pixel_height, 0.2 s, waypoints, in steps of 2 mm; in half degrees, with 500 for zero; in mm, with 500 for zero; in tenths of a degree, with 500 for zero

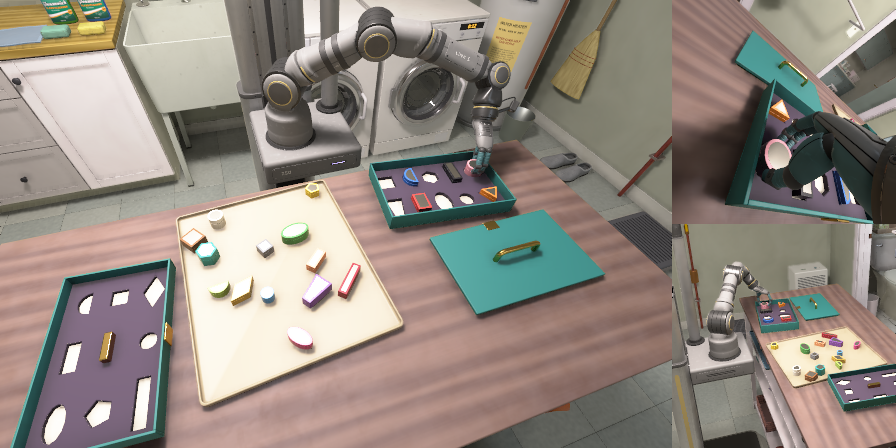R 388 576 706, 0 100 -1, -18 -1 -98, 39, tips 13 14 104, 20 65 105, 5 65 105. Base. Camera 1478, 1 76 65, 100 -2 0

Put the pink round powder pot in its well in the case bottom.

R474165449500501500485t501514498i499492499m500493499 B500501500
